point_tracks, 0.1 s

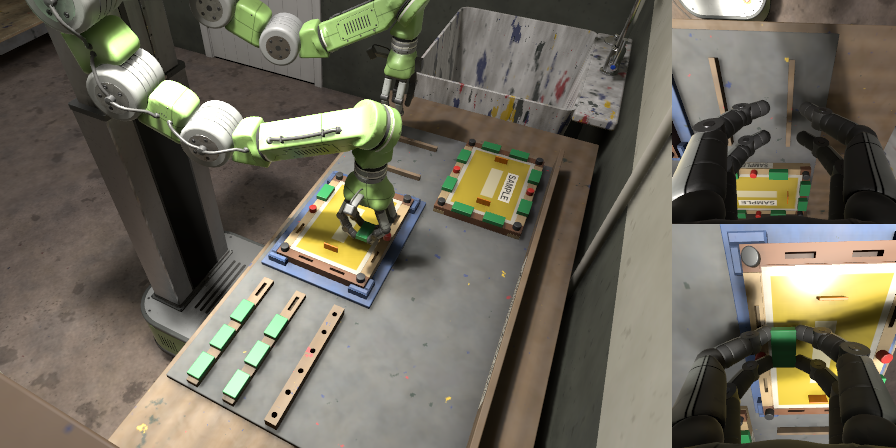R 61 12 991, -1 69 72, -89 -33 31, 20, tips 18 -18 145, 18 18 146, -18 17 146, -18 -18 146. L 158 -306 1238, 0 69 73, 45 -65 61, 30, tips 18 23 146, 18 -23 146, -18 -23 147, -18 23 147. Base. Camera 813, 0 -69 -72
0: (368.3, 184.9, 0.905)
1: (373.8, 232.1, 0.985)
2: (356.1, 225.6, 0.997)
3: (0.018, -0.018, 0.145)
4: (0.018, 0.018, 0.146)
5: (-0.018, 0.017, 0.146)
6: (-0.018, -0.018, 0.146)
10: (401.4, 59.4, 1.151)
11: (400.4, 98.5, 1.253)
12: (393.1, 108.1, 1.223)
13: (0.018, 0.023, 0.146)
14: (0.018, -0.023, 0.146)
15: (-0.018, -0.023, 0.147)
16: (-0.018, 0.023, 0.147)
base: (0.000, 0.000, 0.000)

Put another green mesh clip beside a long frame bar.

0: (387.2, 172.3, 0.930)
1: (388.3, 218.1, 1.012)
2: (377.1, 214.2, 1.020)
3: (0.018, 0.001, 0.137)
4: (0.018, -0.011, 0.131)
5: (-0.018, -0.012, 0.131)
6: (-0.018, 0.012, 0.131)
10: (401.6, 59.5, 1.151)
11: (400.4, 98.5, 1.253)
12: (393.1, 108.2, 1.223)
13: (0.018, 0.024, 0.147)
15: (-0.018, -0.022, 0.147)
16: (-0.018, 0.022, 0.147)
